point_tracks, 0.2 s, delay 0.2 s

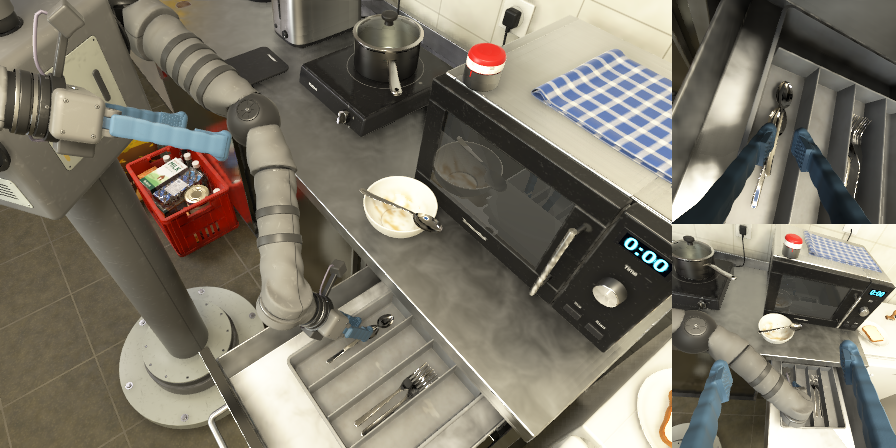R -175 -114 570, 76 4 65, 60 34 -72, 124. L 50 221 952, 55 37 75, 63 41 -66, 20. Camera 1660, -1 -62 -79
0: (90.5, 114.0, 0.492)
1: (176.2, 122.8, 0.623)
2: (219.9, 144.8, 0.518)
10: (326.4, 315.6, 0.862)
11: (364.9, 333.0, 0.939)
12: (352.4, 322.5, 0.965)

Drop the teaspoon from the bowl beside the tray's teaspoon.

10: (324.2, 312.6, 0.848)
11: (363.4, 330.6, 0.925)
12: (350.7, 319.9, 0.951)
